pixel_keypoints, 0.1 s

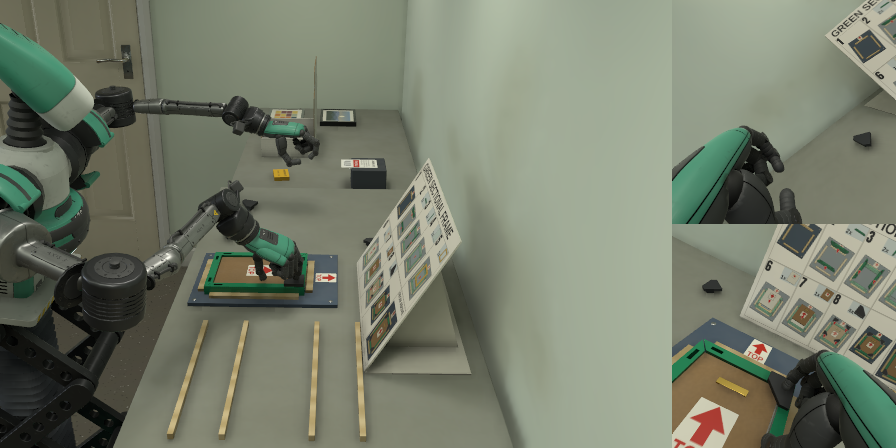R -119 108 1485, 1 77 64, 100 0 -1, 35, tips 15 12 124, 16 81 125, 7 43 74, -10 40 66, -22 39 59. L -75 -157 1798, 45 83 33, -89 38 25, 10, tips 18 -29 106, 18 -65 108, 6 -44 74, -10 -41 66, -21 -39 60. Base. Camera 760, 2 -91 -41

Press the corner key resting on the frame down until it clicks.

R441505498430570498456570498t500500500i499501501m500500500r500500500l500501500 L449346500464412501477403500t500500500i500499500m500500500r500500499l500500500 B500500500
